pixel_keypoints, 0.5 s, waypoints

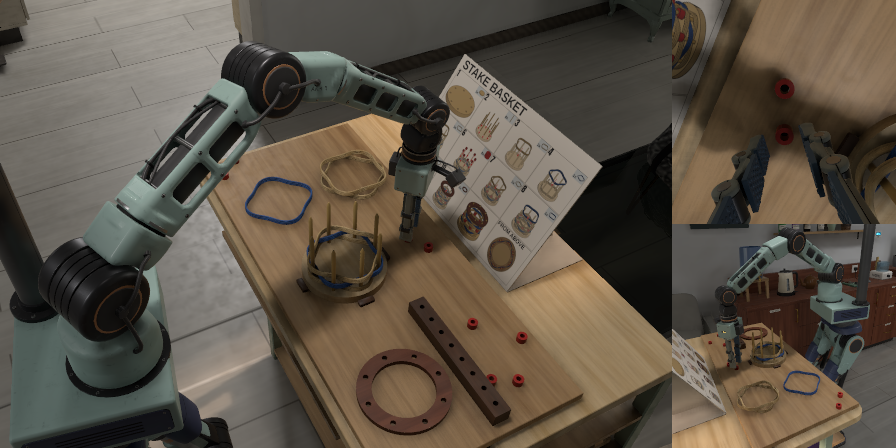R 149 1 1400, -1 71 71, -35 66 -67, 34. Base. Camera 1874, 0 -71 -70

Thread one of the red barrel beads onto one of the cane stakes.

R577444510
